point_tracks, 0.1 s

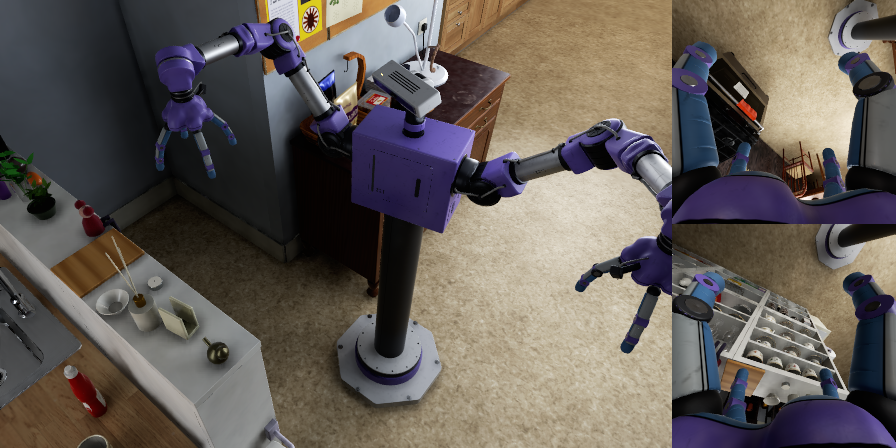R -402 -207 1455, 1 70 71, 52 60 -60, 195, tips 0 -110 179, 109 0 179, 0 109 179, -109 0 179. L 632 168 1069, 1 70 71, -88 -33 34, 188, tips 0 104 181, 118 0 175, 0 -104 180, -118 0 175. Camera 1055, -1 -70 -71
0: (187.1, 115.8, 1.370)
1: (183.4, 132.9, 1.520)
2: (210.1, 171.4, 1.390)
3: (0.000, -0.110, 0.179)
4: (0.109, 0.000, 0.179)
5: (0.000, 0.109, 0.179)
6: (-0.109, 0.000, 0.179)
10: (657.6, 265.9, 0.984)
11: (581.1, 284.2, 1.104)
12: (687.2, 321.4, 1.034)
13: (0.000, 0.104, 0.181)
14: (0.118, 0.000, 0.175)
15: (0.000, -0.104, 0.180)
16: (-0.118, 0.000, 0.175)

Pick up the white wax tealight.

10: (657.6, 265.9, 0.984)
11: (588.7, 286.8, 1.099)
12: (678.8, 318.5, 1.039)
13: (0.000, 0.083, 0.186)
14: (0.128, 0.000, 0.169)
15: (0.000, -0.090, 0.183)
16: (-0.128, 0.000, 0.169)
